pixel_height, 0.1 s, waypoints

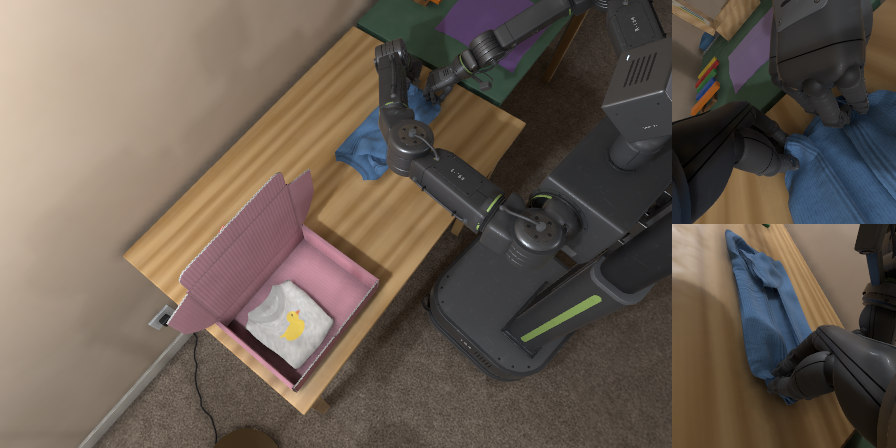R 232 1101 842, -6 100 0, -99 -6 -11, 1, tips 13 30 106, 18 43 106, 3 45 105, -11 39 102, -23 40 92. L 163 1100 899, -4 100 -6, -63 -7 -77, 3, tips 12 -30 106, 18 -48 106, 3 -45 106, -11 -39 102, -23 -40 92. Base. Camera 1116, -4 92 40, 100 4 0

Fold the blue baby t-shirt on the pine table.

R434099025500500499499t501517495i499491497m500496499r500500499l500500500 L408083025500499501497t502482494i499509497m500505499r500500500 B500500500
